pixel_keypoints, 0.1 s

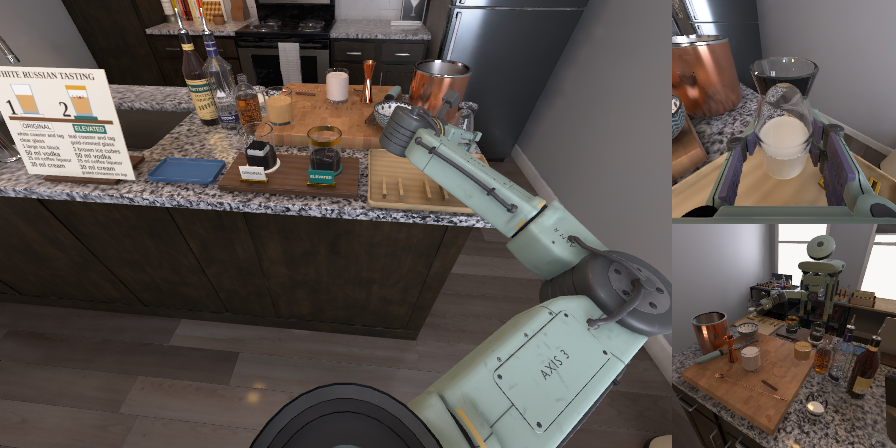R 298 -210 648, 72 -18 67, 64 54 -54, 54. Base. Head 5 45. Camera 425, 0 -71 -71

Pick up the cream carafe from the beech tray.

R583343459597341464621354472 B500500500
